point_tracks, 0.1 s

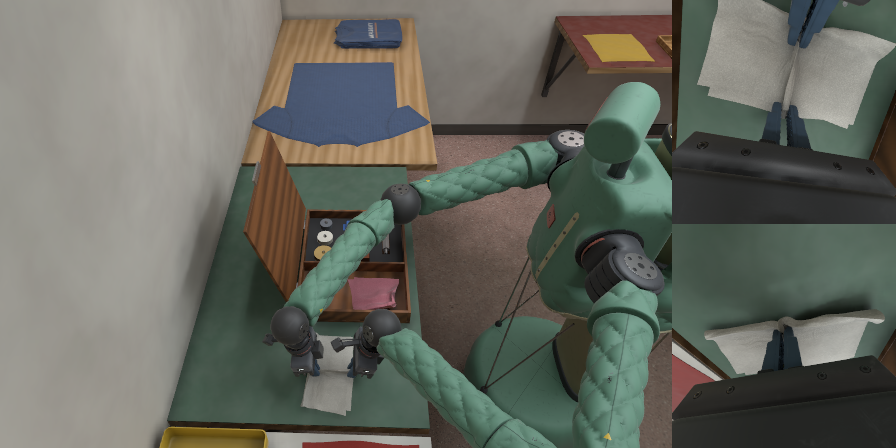R -54 378 1287, 25 69 68, 4 -71 71, 3. L 42 377 1282, -30 66 69, 5 -71 70, 10. Base. Camera 1189, -3 -71 -70
0: (300.2, 344.7, 1.206)
1: (313.7, 373.2, 1.279)
2: (314.3, 365.1, 1.295)
10: (367.5, 346.3, 1.200)
11: (351.4, 364.0, 1.293)
12: (351.2, 374.6, 1.272)
base: (0.000, 0.000, 0.000)

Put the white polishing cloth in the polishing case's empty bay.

0: (299.9, 342.8, 1.199)
1: (313.5, 371.0, 1.274)
2: (314.1, 363.9, 1.288)
10: (367.7, 344.2, 1.194)
11: (351.6, 363.0, 1.285)
12: (351.4, 371.9, 1.267)
